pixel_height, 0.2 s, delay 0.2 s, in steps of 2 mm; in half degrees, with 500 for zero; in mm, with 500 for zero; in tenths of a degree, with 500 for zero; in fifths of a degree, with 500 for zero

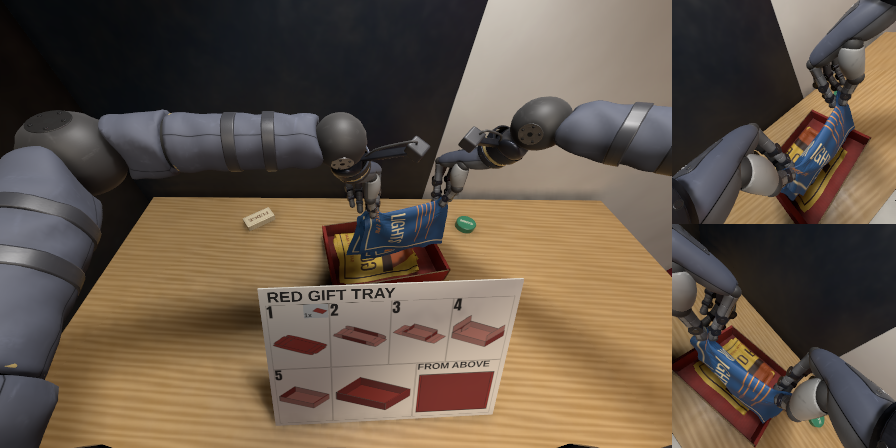R 224 398 419, -10 98 -18, -36 13 92, 1, tips 14 38 124, 22 52 126, 5 56 126, -13 47 122, -28 49 110. L 77 398 388, 16 97 -17, -24 -12 -96, 0, tips 16 -38 125, 21 -50 126, 4 -52 125, -12 -47 122, -28 -49 110. Base. Head 0 49. Camera 1441, 0 75 66, 100 0 0

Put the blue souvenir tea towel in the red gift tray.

R444210517490500498499t506534483i497477489m500488494r500500499l500500500 L376221517490500499500t503465482i497521490m500509495r500500500l500500500 B500500500 E500501
